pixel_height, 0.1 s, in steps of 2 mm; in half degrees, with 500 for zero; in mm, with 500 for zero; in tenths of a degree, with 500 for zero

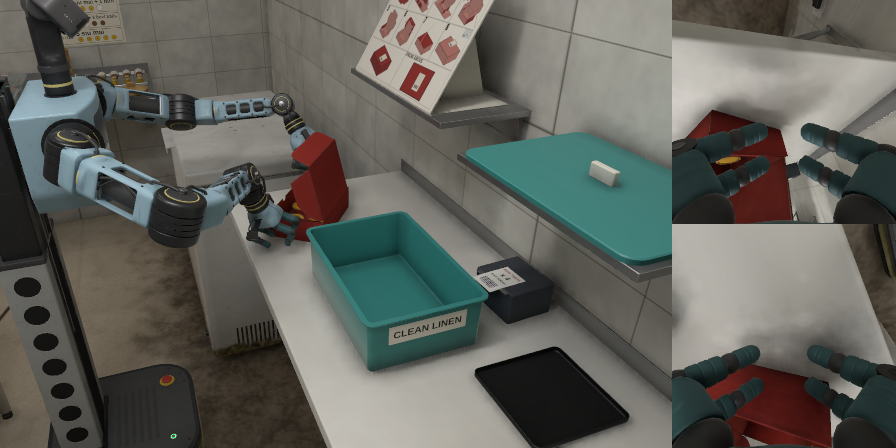R -150 735 1241, 34 91 25, -92 26 31, 41, tips 19 -29 113, 19 28 113, -19 28 113, -19 -28 113. L -57 677 1569, 49 79 -35, 81 -27 52, 27, tips 18 22 109, 19 -22 109, -19 -22 109, -19 22 109. Base. Camera 1602, -1 48 87, 100 1 0

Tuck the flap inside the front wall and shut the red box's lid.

R281240434500500500499t500500500i500500499m500500500r500500500 L320169461504506498499t500501500i500500500m500500500r500499500 B500500500
